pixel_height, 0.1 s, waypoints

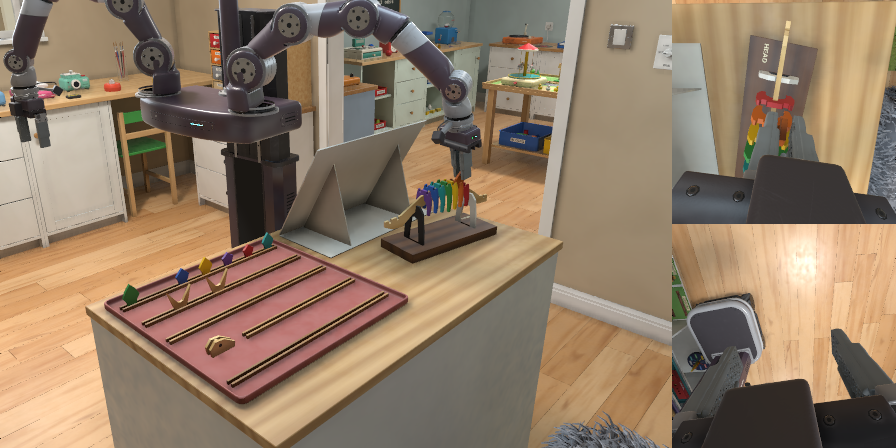R -867 451 1697, 0 100 0, -81 0 59, 94. L 317 471 1451, 16 98 12, 58 0 -81, 14. Base. Camera 650, 0 39 92, 100 0 0

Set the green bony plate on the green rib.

R034139199 L462166194500501500500 B500500500
